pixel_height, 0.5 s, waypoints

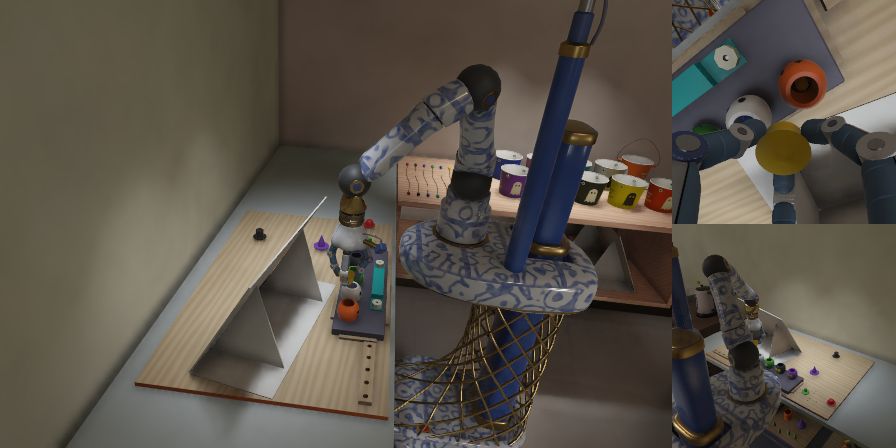R 64 651 956, 0 100 -1, -94 -1 -33, 33, tips 0 -24 147, 21 12 146, -22 13 146. Base. Camera 787, 3 47 88, 100 -6 0

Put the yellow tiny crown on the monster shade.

R355254131501500500485t500507498i492495497m508495497 B500500500
